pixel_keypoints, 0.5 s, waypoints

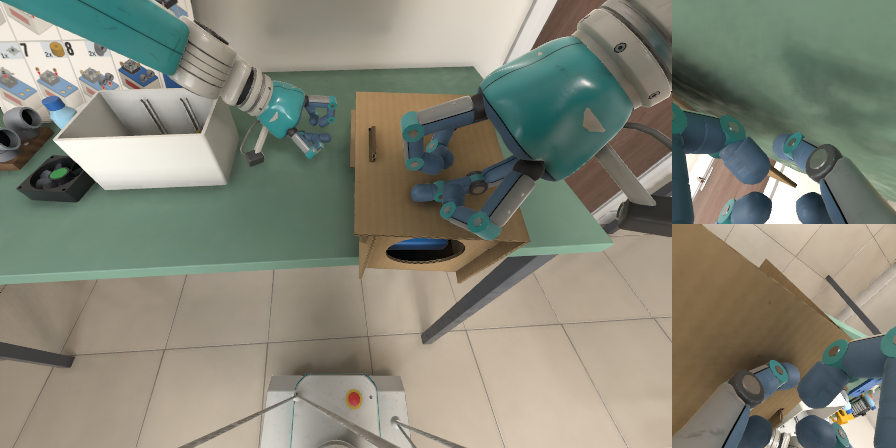R 79 -28 234, -56 45 69, -83 -36 -44, 2, tips 0 4 121, 19 0 91, 0 19 91, -19 0 91. L -19 -159 472, 71 22 67, -69 38 61, 6, tips 0 0 123, 19 0 91, 0 -20 91, -19 0 91. Base. Head 0 54. Camera 323, 0 -58 -81

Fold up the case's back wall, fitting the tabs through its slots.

R747316523604486536567453487t500472511i501500500m500500500r500500500 L447308525497373514509359504t500500500i499500501m500500500r500500500 B500500500 E500500
